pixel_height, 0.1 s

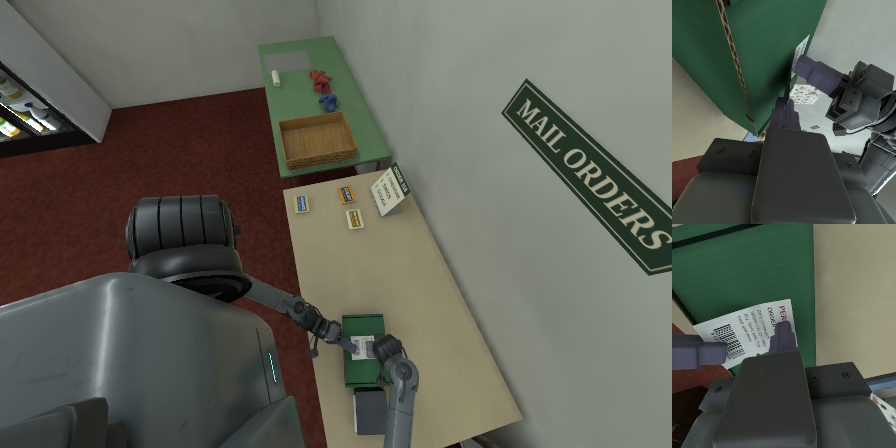R 150 959 -21, 0 100 0, 100 0 3, 0. L 61 945 -22, 80 37 -47, 42 -91 1, 0. Base. Head 70 62. Camera 1064, 0 89 47, 100 0 0

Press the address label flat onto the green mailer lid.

R375347102500500500500 L351347119500500500514 B500500500
